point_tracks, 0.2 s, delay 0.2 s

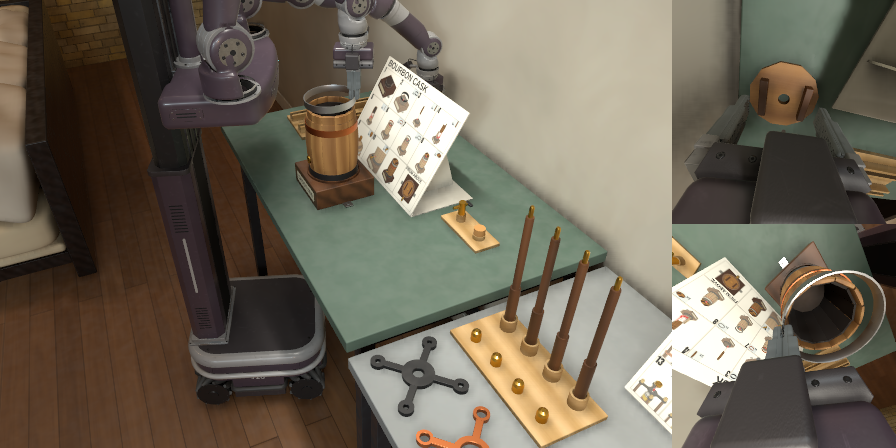R 46 -328 1451, 4 80 60, -99 -4 12, 3. L 287 -362 1874, 3 80 60, -89 29 -35, 94. Base. Camera 1684, -4 -80 -60
0: (352.7, 45.0, 1.378)
1: (358.1, 92.1, 1.449)
2: (348.9, 92.0, 1.452)
10: (426.1, 76.1, 1.802)
11: (408.7, 115.3, 1.854)
12: (438.2, 107.4, 1.893)
base: (0.000, 0.000, 0.000)

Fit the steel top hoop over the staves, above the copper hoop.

0: (353.9, 47.0, 1.388)
1: (358.2, 93.9, 1.459)
2: (350.3, 93.7, 1.461)
10: (426.1, 76.1, 1.802)
11: (408.7, 115.3, 1.854)
12: (438.1, 107.4, 1.894)
